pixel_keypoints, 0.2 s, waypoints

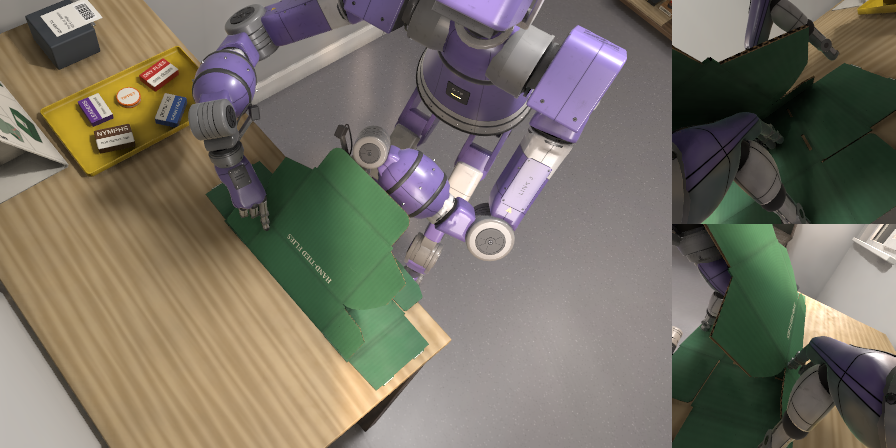R -172 -44 1315, -7 33 94, 50 83 -25, 72, tips 15 -12 123, 15 106 124, 6 44 75, -10 40 66. L -39 -10 1367, -11 47 88, 74 -55 38, 96, tips 15 12 123, 21 -106 124, 4 -107 125, -13 -107 122. Base. Camera 1201, 13 -49 -87

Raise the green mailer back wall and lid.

R415433506408442505428492507t500500500i504504498m500500500r500500500 L484455505501473504460518508t500500500i500500501m501492500r500500500 B500500500
